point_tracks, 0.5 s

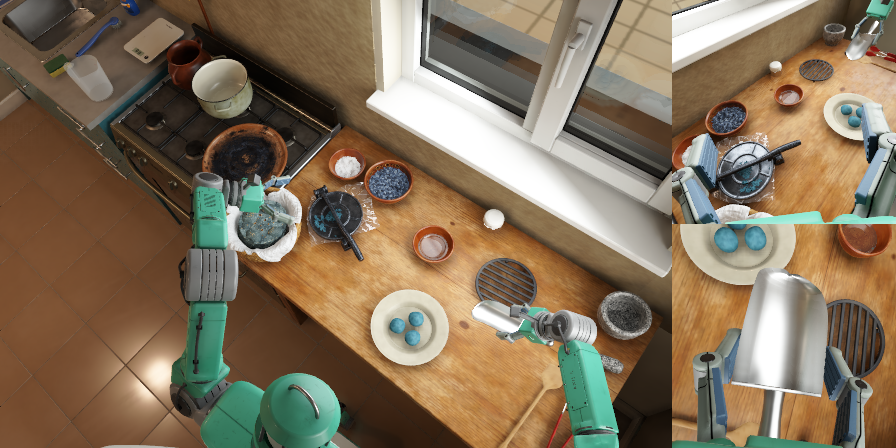R 449 255 1364, -34 10 93, 57 -76 30, 71. L -115 -63 1367, 94 9 33, 13 80 -59, 116. Base. Camera 1556, -11 -46 -88
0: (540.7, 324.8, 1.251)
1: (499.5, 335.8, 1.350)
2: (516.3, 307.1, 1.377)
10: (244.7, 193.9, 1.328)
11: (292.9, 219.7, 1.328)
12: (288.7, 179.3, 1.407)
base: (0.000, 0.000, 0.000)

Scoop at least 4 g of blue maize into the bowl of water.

0: (521.1, 306.3, 1.235)
1: (492.0, 319.3, 1.345)
2: (514.1, 298.1, 1.359)
10: (244.8, 193.8, 1.329)
11: (292.9, 219.5, 1.328)
12: (288.7, 179.1, 1.408)
